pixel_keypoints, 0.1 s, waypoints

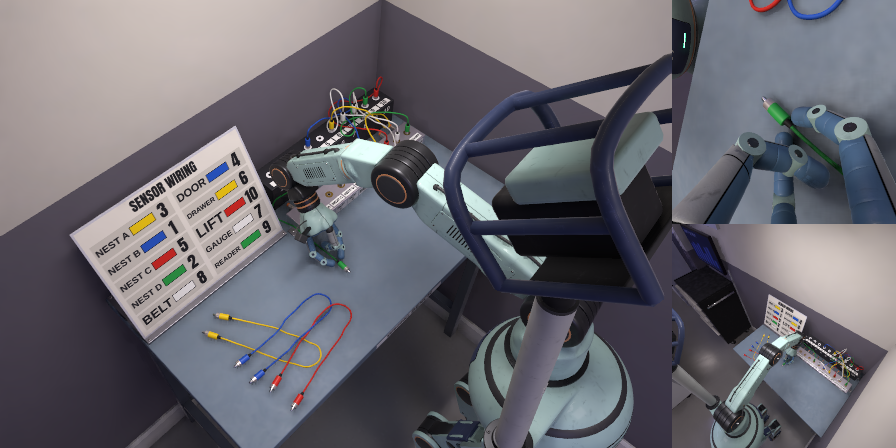R 3 84 1457, 44 84 33, -52 -6 85, 26, tips 0 28 103, 15 8 147, -15 8 146. Base. Camera 1240, 0 -60 -80

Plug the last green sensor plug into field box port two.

R479493504506555503494552507t500500500i500503500m499502501 B500500500
